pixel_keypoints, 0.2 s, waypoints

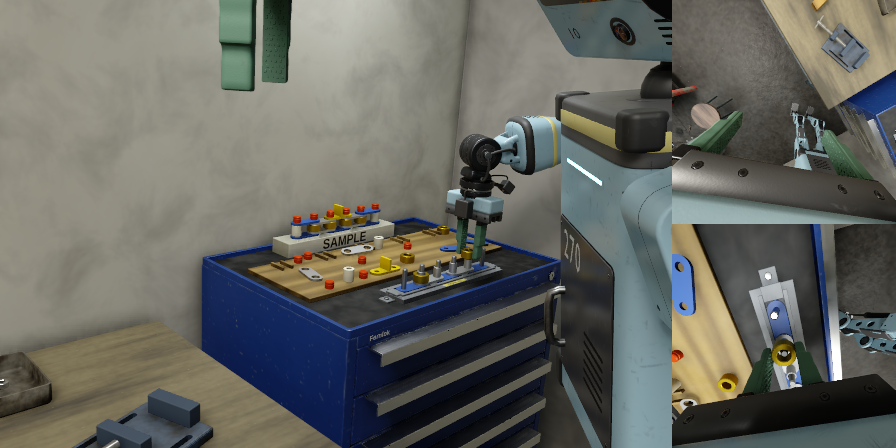R 281 56 1397, -6 96 26, 66 23 -71, 31. L -56 -113 484, -5 96 26, 11 -25 96, 110. Base. Camera 1418, 6 -96 -26

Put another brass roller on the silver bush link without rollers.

R637459501626540493635543509 L427084500 B500500500
